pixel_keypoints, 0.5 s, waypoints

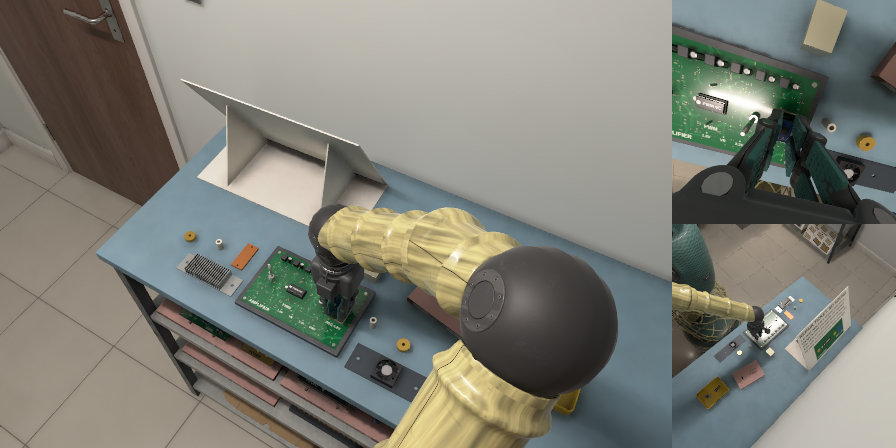R 7 153 1071, 3 61 79, 87 38 -33, 15. Base. Camera 997, -3 -61 -79

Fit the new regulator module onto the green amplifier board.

R501570507498618504507624509 B500500500
